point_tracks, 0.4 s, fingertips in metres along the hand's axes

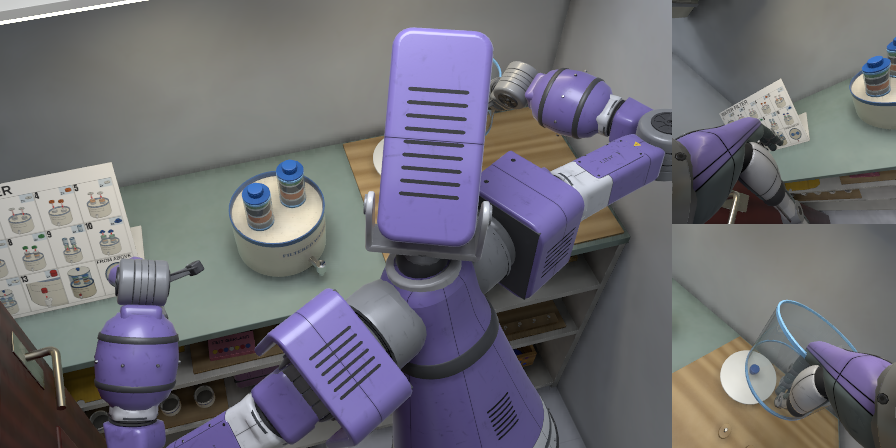R 291 -214 1531, 1 61 79, -38 -73 57, 0, tips 15 41 124, 20 53 125, 4 52 125, -12 54 121. L -326 135 1219, 2 63 78, 60 62 -51, 96, tips 15 13 123, 21 -106 124, 4 -106 125, -13 -107 122. Base. Camera 1307, -3 -63 -78
0: (475.7, 83.2, 1.436)
1: (469.8, 128.4, 1.525)
2: (465.4, 122.5, 1.536)
3 thumb: (0.015, 0.041, 0.124)
4 index: (0.020, 0.053, 0.125)
5 middle: (0.004, 0.052, 0.125)
6 ring: (-0.012, 0.054, 0.121)
10: (131.4, 260.2, 1.126)
11: (164.1, 323.4, 1.190)
12: (133.4, 278.7, 1.249)
13 thumb: (0.015, 0.013, 0.123)
14 index: (0.021, -0.106, 0.124)
15 middle: (0.004, -0.106, 0.125)
16 ring: (-0.013, -0.107, 0.122)
base: (0.000, 0.000, 0.000)

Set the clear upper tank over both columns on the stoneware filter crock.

0: (445.5, 87.9, 1.395)
1: (441.0, 133.3, 1.486)
2: (435.9, 127.4, 1.496)
3 thumb: (0.019, 0.077, 0.104)
4 index: (0.020, 0.032, 0.114)
5 middle: (0.005, 0.042, 0.120)
6 ring: (-0.012, 0.052, 0.119)
10: (131.5, 260.6, 1.127)
11: (164.2, 323.8, 1.190)
12: (133.5, 279.1, 1.250)
